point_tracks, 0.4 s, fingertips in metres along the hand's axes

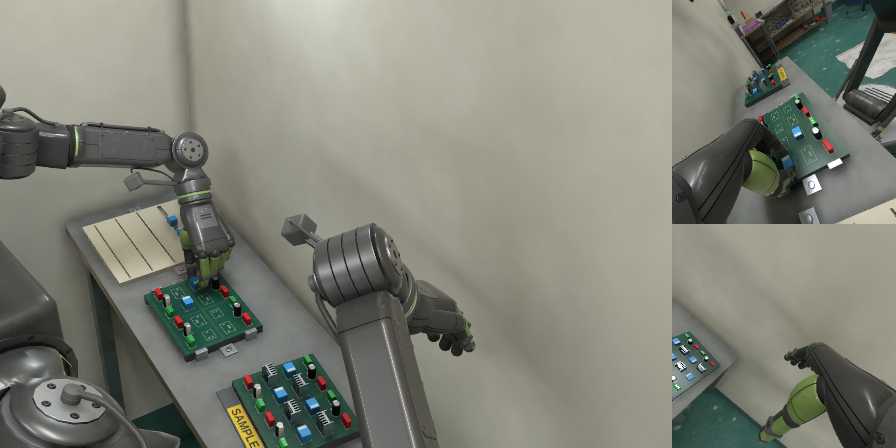R 74 149 872, -6 80 59, 73 -37 57, 96, tips 15 -12 123, 21 106 124, 4 106 125, -13 107 122, -28 104 102. L -243 98 1383, -17 84 52, -58 -51 64, 4, tips 17 -33 123, 16 -60 124, 7 -45 63, -10 -43 56, -22 -41 51. Base. Camera 940, 6 -80 -59
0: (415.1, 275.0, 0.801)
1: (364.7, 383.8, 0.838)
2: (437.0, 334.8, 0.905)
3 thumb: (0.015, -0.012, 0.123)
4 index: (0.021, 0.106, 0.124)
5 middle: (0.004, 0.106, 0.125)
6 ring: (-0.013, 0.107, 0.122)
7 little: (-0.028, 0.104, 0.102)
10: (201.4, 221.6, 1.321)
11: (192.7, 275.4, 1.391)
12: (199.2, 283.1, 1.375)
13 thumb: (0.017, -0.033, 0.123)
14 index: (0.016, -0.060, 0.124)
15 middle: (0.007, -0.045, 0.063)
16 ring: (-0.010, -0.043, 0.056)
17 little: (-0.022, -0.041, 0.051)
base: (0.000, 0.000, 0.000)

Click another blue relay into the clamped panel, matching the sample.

0: (416.1, 273.7, 0.803)
1: (365.7, 382.3, 0.840)
2: (437.7, 333.7, 0.907)
10: (201.5, 220.1, 1.319)
11: (192.8, 274.8, 1.387)
12: (198.1, 281.1, 1.374)
13 thumb: (0.022, -0.075, 0.099)
14 index: (0.025, -0.019, 0.098)
16 ring: (-0.011, -0.043, 0.056)
17 little: (-0.021, -0.041, 0.051)
